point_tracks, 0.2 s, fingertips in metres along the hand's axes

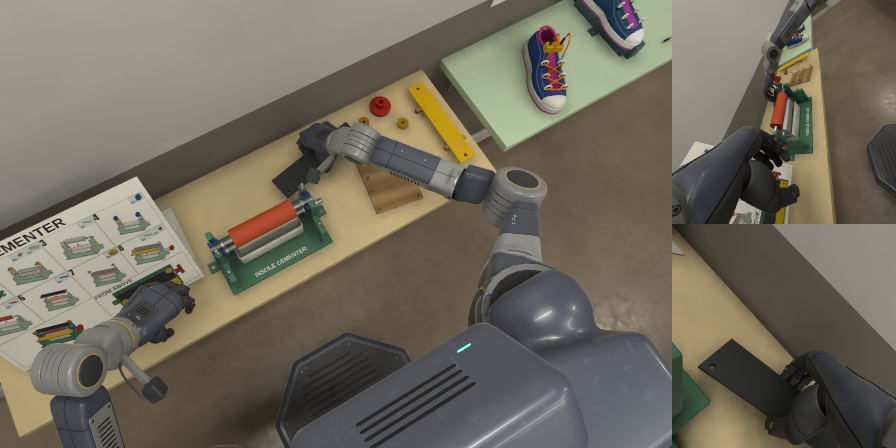R -47 -157 1150, -3 31 95, -70 -68 21, 53, tips 16 13 124, 21 80 125, 3 80 125, -12 80 122, -28 76 109. L -283 170 851, -3 32 95, -50 82 -29, 34, tips 15 -22 125, 21 -71 126, 4 -71 126, -12 -72 122, -27 -74 109. Base. Camera 1908, 2 -32 -95
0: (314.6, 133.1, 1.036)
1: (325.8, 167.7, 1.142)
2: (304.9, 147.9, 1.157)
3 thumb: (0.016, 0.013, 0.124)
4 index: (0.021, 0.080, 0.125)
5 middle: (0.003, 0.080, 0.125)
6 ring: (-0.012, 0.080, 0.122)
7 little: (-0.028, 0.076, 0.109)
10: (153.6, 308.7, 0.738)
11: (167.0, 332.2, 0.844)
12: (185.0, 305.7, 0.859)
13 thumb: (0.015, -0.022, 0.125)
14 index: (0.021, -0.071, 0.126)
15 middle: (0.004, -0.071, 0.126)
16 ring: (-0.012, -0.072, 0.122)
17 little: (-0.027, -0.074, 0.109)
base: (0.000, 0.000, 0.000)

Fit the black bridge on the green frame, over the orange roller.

0: (314.8, 130.3, 1.025)
1: (323.9, 163.3, 1.133)
2: (307.2, 147.5, 1.145)
3 thumb: (0.017, 0.048, 0.115)
4 index: (0.021, 0.061, 0.122)
5 middle: (0.004, 0.069, 0.123)
6 ring: (-0.012, 0.075, 0.121)
7 little: (-0.028, 0.075, 0.109)
10: (153.6, 308.8, 0.738)
11: (167.0, 332.2, 0.844)
12: (185.1, 305.7, 0.859)
13 thumb: (0.015, -0.023, 0.125)
